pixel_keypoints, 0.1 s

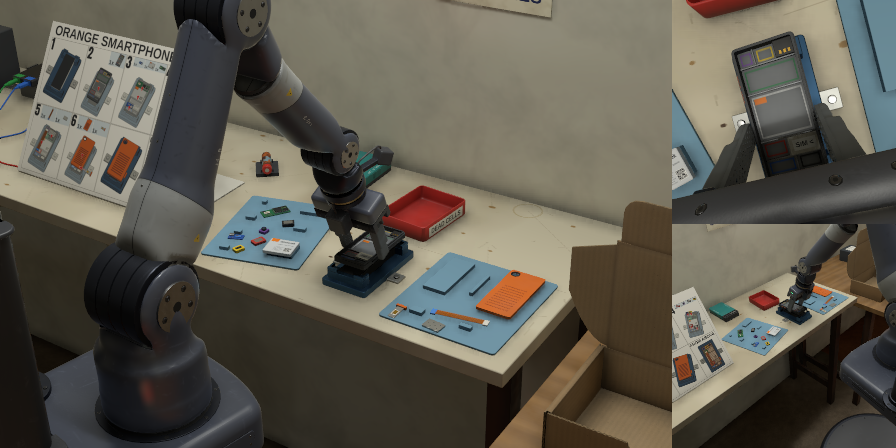R 45 33 1801, 24 65 72, 82 25 -51, 58. Camera 963, -4 -87 -49

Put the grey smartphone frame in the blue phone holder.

R507456499507522498544540500
